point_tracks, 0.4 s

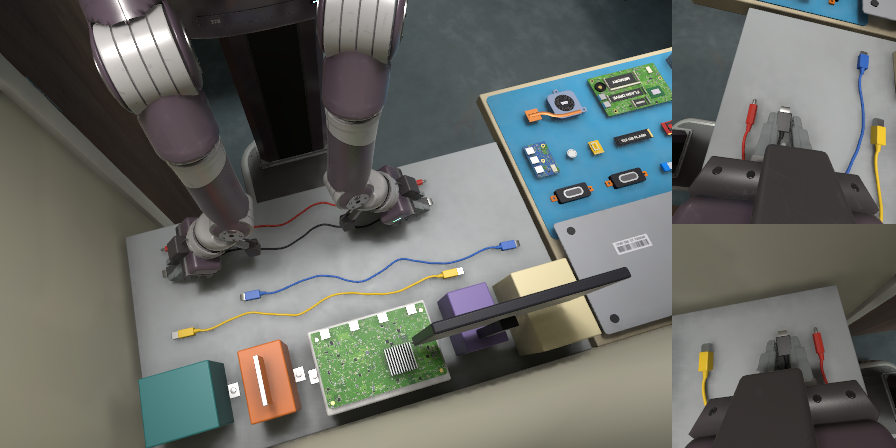R -296 82 820, -61 43 67, -27 -90 33, 20. L 160 -41 860, 63 9 77, 27 90 -33, 20. Base. Camera 813, -1 -35 -94
0: (202.7, 241.5, 0.740)
1: (177.7, 277.2, 0.814)
2: (174.4, 257.2, 0.827)
10: (383.6, 193.0, 0.767)
11: (420.6, 211.0, 0.853)
12: (413.8, 192.9, 0.866)
base: (0.000, 0.000, 0.000)

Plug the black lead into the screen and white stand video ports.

0: (202.4, 234.7, 0.719)
1: (176.7, 268.8, 0.795)
2: (174.5, 258.6, 0.801)
10: (385.2, 185.7, 0.747)
11: (421.6, 202.3, 0.834)
12: (418.6, 192.9, 0.841)
